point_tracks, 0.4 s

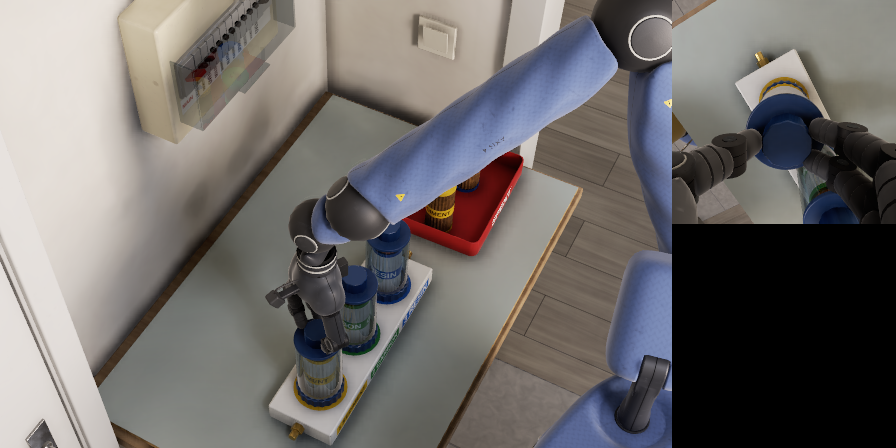R -27 168 1658, 0 63 78, -49 -68 55, 37, tips 0 -30 177, 15 31 178, -15 28 178. Camera 2472, -1 -63 -77
0: (316.6, 284.4, 1.564)
1: (326.6, 341.3, 1.642)
2: (309.6, 315.1, 1.673)
3: (0.000, -0.030, 0.177)
4: (0.015, 0.031, 0.178)
5: (-0.015, 0.028, 0.178)

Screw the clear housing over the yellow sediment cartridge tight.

0: (316.3, 284.7, 1.565)
1: (321.1, 337.9, 1.647)
2: (314.6, 319.0, 1.669)
3: (0.000, -0.003, 0.167)
4: (0.015, 0.009, 0.172)
5: (-0.015, 0.009, 0.172)
